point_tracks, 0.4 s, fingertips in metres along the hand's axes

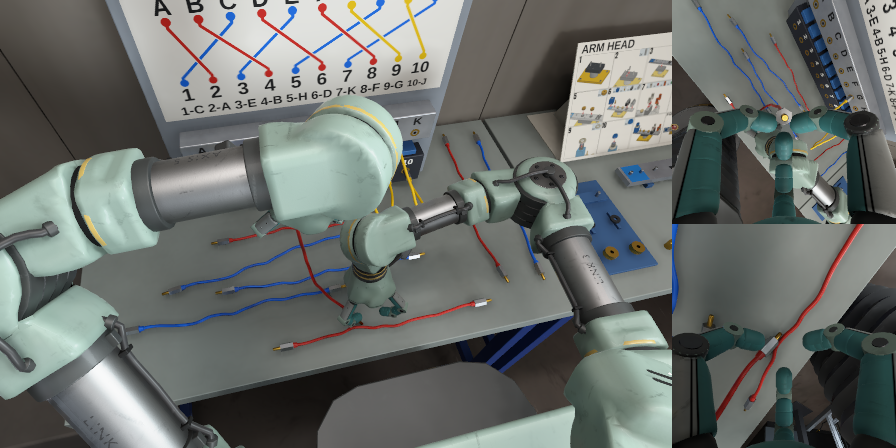R 65 169 846, 5 62 78, 20 76 -62, 42, tips 0 -29 133, 25 14 133, -25 15 133. L -59 -26 556, -28 11 96, -18 -98 6, 13, tips 0 15 132, 14 -8 133, -10 -6 130. Base. Camera 1698, 3 -57 -82
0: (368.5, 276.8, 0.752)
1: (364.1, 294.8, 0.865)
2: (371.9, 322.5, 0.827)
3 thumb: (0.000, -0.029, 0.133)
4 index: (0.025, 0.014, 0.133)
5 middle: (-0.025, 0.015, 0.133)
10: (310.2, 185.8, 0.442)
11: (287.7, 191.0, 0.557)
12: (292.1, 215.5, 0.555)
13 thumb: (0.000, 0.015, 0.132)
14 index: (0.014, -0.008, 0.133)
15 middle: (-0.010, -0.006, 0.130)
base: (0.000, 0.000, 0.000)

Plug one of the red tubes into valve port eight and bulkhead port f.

0: (343.0, 286.9, 0.786)
1: (349.7, 303.0, 0.898)
2: (353.9, 330.5, 0.858)
5 middle: (-0.025, 0.015, 0.132)
10: (310.9, 186.0, 0.441)
11: (289.1, 195.7, 0.556)
12: (291.8, 211.0, 0.555)
13 thumb: (0.000, 0.012, 0.130)
14 index: (0.010, -0.003, 0.130)
15 middle: (-0.009, -0.005, 0.130)
